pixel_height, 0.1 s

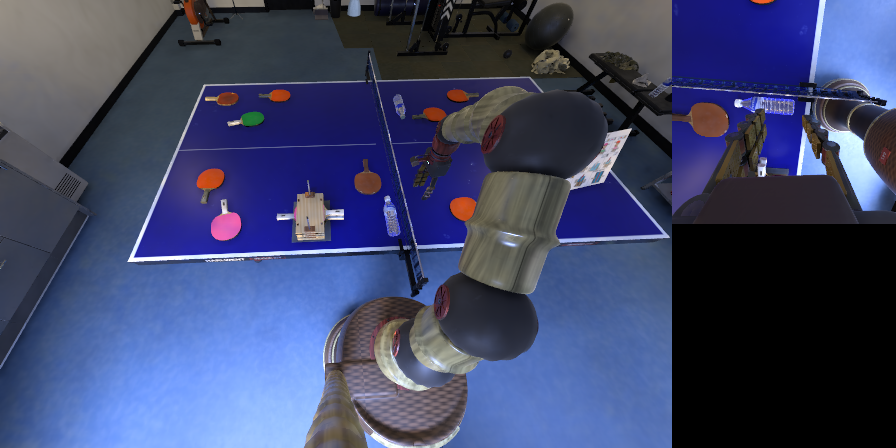R 343 701 554, 3 100 1, 17 0 -99, 56. Base. Head -3 60. Camera 1038, 0 87 49, 100 0 0

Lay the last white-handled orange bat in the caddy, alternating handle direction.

R421188335500500500500 B492454500
